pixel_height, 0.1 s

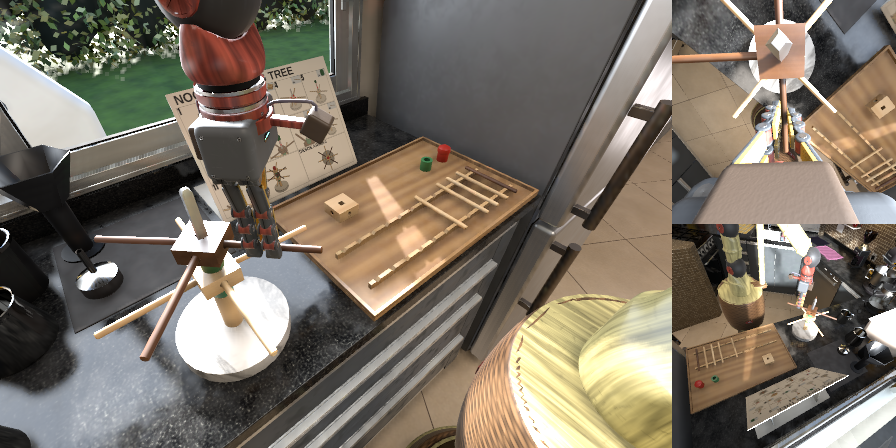R -96 310 317, 1 100 1, 10 -1 99, 9. Camera 536, -1 67 75, 100 1 0

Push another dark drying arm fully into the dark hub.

R263239226500500500513
